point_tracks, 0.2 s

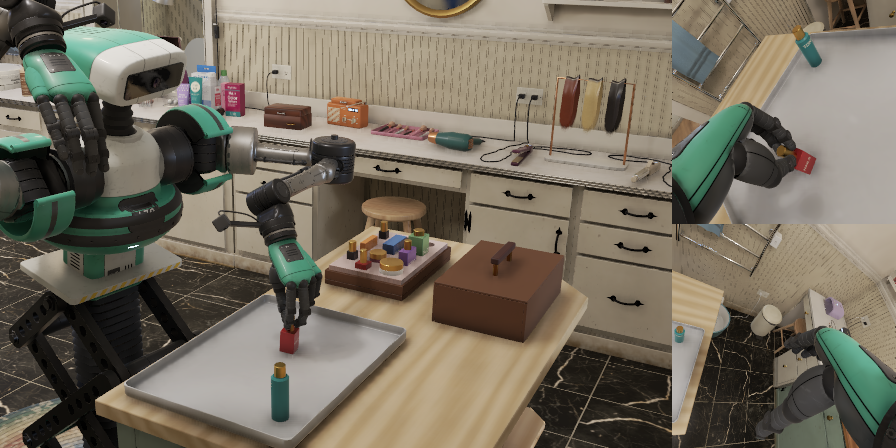R -336 -91 1061, -1 95 32, 63 26 -73, 96, tips 15 -12 123, 21 106 124, 4 106 125, -13 107 122, -28 104 102. L -83 168 1427, -1 95 32, -52 -28 81, 4, tips 16 -38 123, 24 -57 125, 5 -58 125, -10 -40 60, -21 -40 54. Base. Camera 691, 1 -95 -32
0: (71.1, 61.3, 1.022)
1: (62.5, 145.2, 1.103)
2: (97.9, 162.5, 1.018)
3: (0.015, -0.012, 0.123)
4: (0.021, 0.106, 0.124)
5: (0.004, 0.106, 0.125)
6: (-0.013, 0.107, 0.122)
7: (-0.028, 0.104, 0.102)
10: (287.5, 254.8, 1.388)
11: (284.8, 315.7, 1.436)
12: (291.3, 320.8, 1.417)
13: (0.016, -0.038, 0.123)
14: (0.024, -0.057, 0.125)
15: (0.005, -0.058, 0.125)
16: (-0.010, -0.040, 0.060)
17: (-0.021, -0.040, 0.054)
base: (0.000, 0.000, 0.000)

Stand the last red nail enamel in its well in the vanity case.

0: (71.1, 61.1, 1.022)
1: (62.5, 145.1, 1.103)
2: (97.9, 162.4, 1.019)
10: (290.7, 240.6, 1.390)
11: (288.5, 302.3, 1.436)
12: (293.8, 306.4, 1.420)
13: (0.017, -0.057, 0.116)
14: (0.022, -0.046, 0.121)
15: (0.006, -0.047, 0.120)
16: (-0.010, -0.040, 0.058)
17: (-0.021, -0.041, 0.053)
